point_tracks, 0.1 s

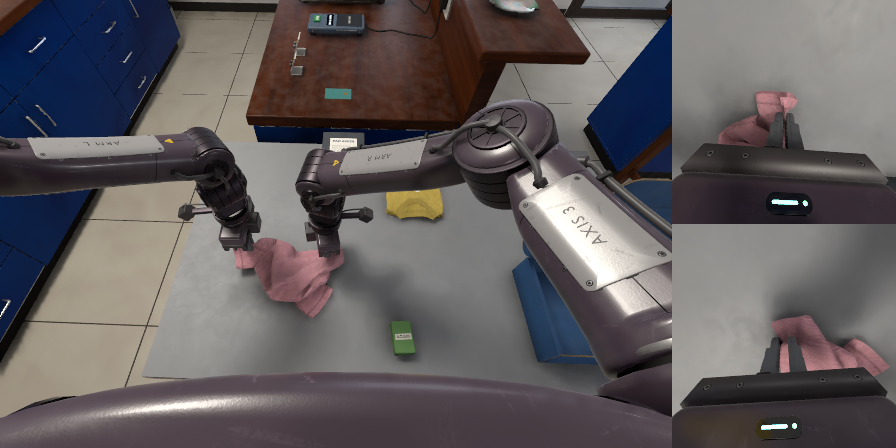R -22 63 777, 0 54 84, 16 83 -53, 11. L -204 48 736, 0 54 84, 0 -84 54, 3. Base. Head 0 57. Camera 705, 0 -54 -84
0: (324.5, 222.4, 0.676)
1: (325.0, 243.1, 0.786)
2: (326.8, 254.2, 0.769)
10: (233.6, 214.8, 0.635)
11: (248.2, 239.2, 0.742)
12: (246.8, 248.0, 0.730)
base: (0.000, 0.000, 0.000)
head: (-0.001, 1.000)

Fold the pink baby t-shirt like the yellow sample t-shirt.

0: (324.5, 222.6, 0.677)
1: (325.1, 243.9, 0.785)
2: (326.7, 253.6, 0.771)
10: (233.5, 214.8, 0.635)
11: (248.1, 239.5, 0.742)
12: (246.7, 247.6, 0.730)
